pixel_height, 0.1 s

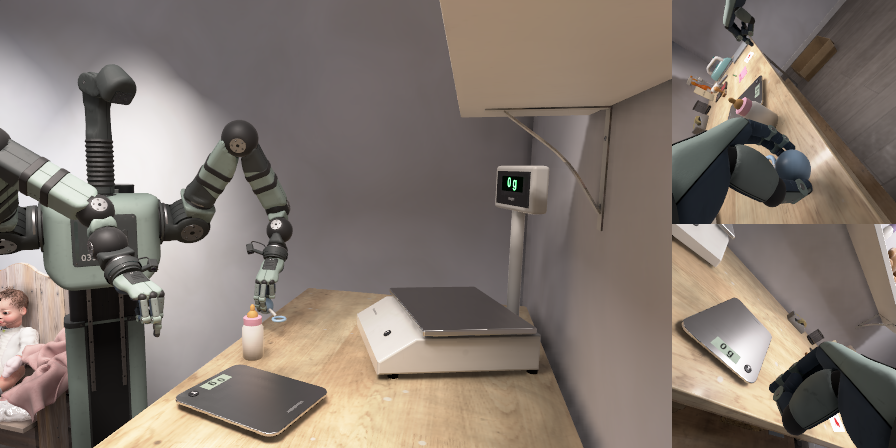R -325 300 811, 20 97 -17, 76 -26 -60, 0, tips 18 37 67, 14 40 105, 5 37 62, -9 34 56. L -177 349 1140, 0 100 1, 15 -1 99, 34, tips 13 -14 105, 20 -60 106, 5 -61 106, -8 -34 49. Camera 415, 0 12 99, 100 -1 0

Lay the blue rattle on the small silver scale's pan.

R153330115500500500500t500500500i499500500m500500500r500500500 L263286115500500500485t501487498i499506499m500508498r500499498
